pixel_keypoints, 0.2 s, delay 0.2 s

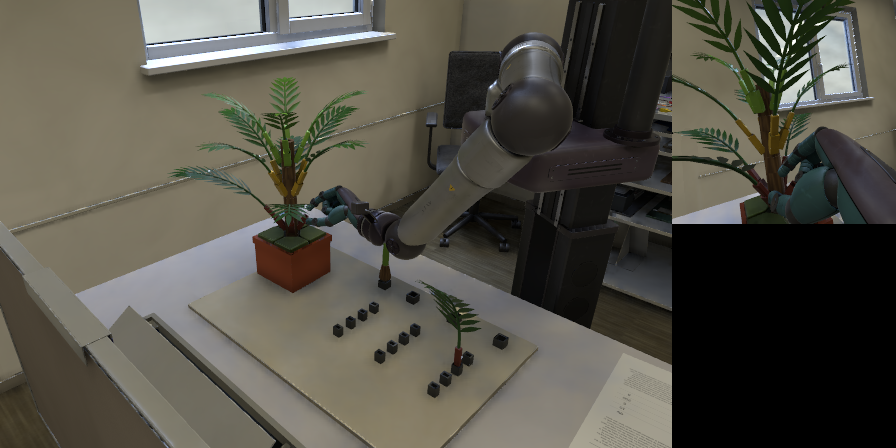R -51 -22 1104, -84 27 48, 1 -87 50, 9, tips 15 30 124, 15 64 126, 6 43 73, -10 41 65, -21 39 59. Base. Camera 673, -1 -89 -45

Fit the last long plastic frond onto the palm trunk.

R575476418524508435524494433t500500499i500500499m500500501r500499502l500500500 B500500500
